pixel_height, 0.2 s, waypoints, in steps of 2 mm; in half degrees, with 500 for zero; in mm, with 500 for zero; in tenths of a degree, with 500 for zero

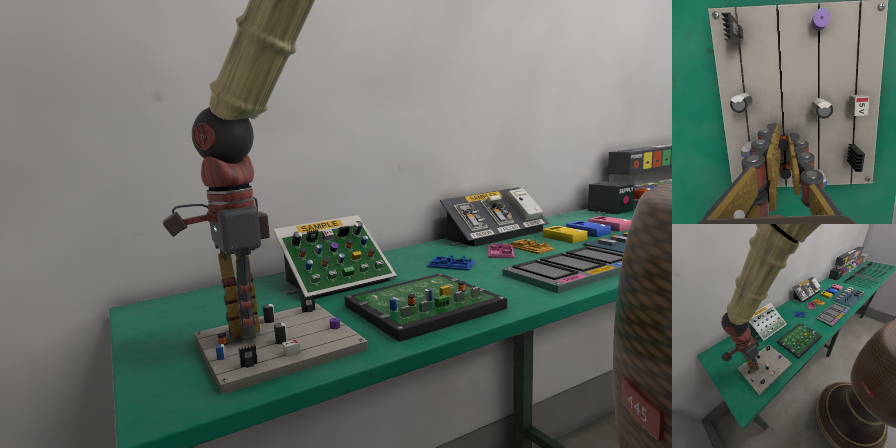R -154 276 652, 0 100 0, 44 0 -90, 9. Base. Camera 1111, -1 20 98, 100 7 0

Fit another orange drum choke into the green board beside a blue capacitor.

R244318422500500500498 B500500500
